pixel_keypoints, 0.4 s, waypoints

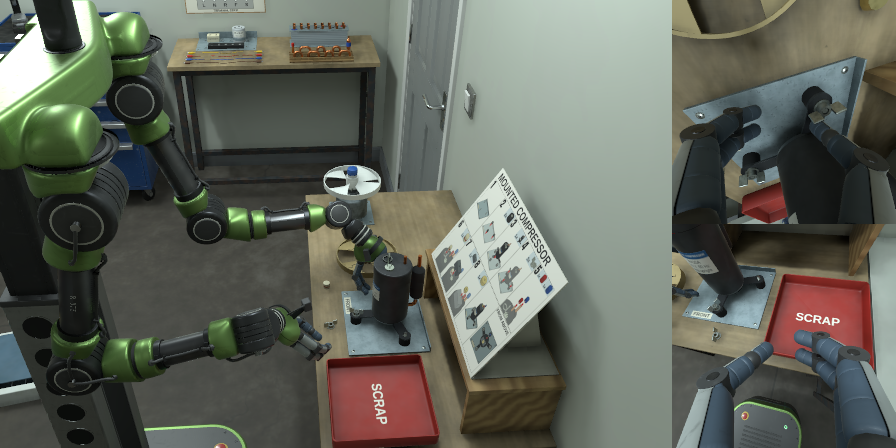R -38 266 1396, 66 44 61, 34 55 -76, 23, tips 0 -20 145, 12 19 147, -12 19 147. L 116 175 1722, 20 91 35, 94 -8 -33, 53, tips 0 38 146, 12 -33 146, -12 -33 146. Base. Camera 2017, 1 -81 -59

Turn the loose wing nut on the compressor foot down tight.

R445648500t500500500i500500500m500499500 L535526512553583513531584511t500494499i500500500m500500500 B500500501
